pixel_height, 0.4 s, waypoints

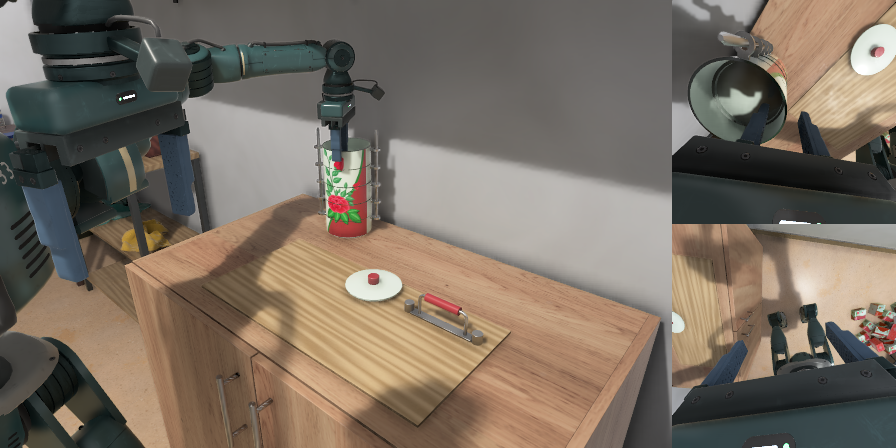R -171 170 361, 0 100 0, -41 0 -91, 110. L -2 334 1079, 0 100 2, -28 1 -96, 42. Base. Camera 553, -1 43 90, 100 3 0

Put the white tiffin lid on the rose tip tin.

R132227383 L344143252501522503500 B500500500
